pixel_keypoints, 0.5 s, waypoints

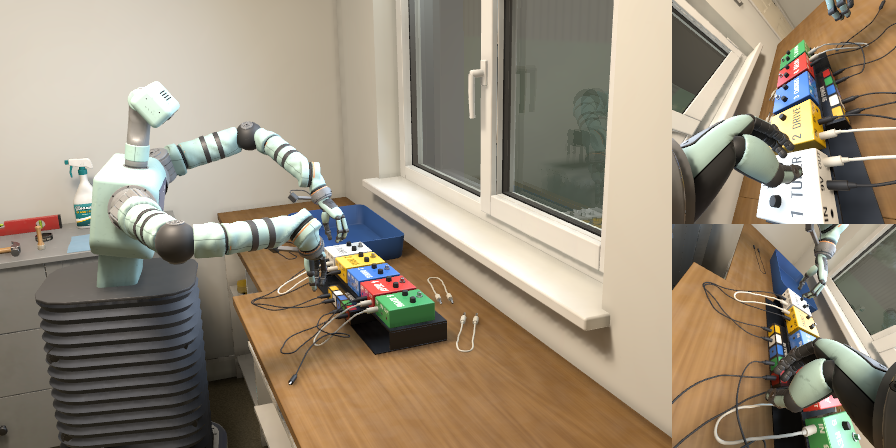R -48 150 1814, 6 96 28, 34 -29 90, 20, tips 13 23 104, 20 56 105, 6 56 105. L -4 40 2140, 5 96 29, -77 -15 62, 20, tips 13 -23 105, 20 -56 105, 5 -56 105. Base. Camera 804, -5 -96 -29

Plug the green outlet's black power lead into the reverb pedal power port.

R470534458468608464479602454t500500500i500500500m500500501 L495460500493517499502520501t500500500i500500500m500500500 B500500500
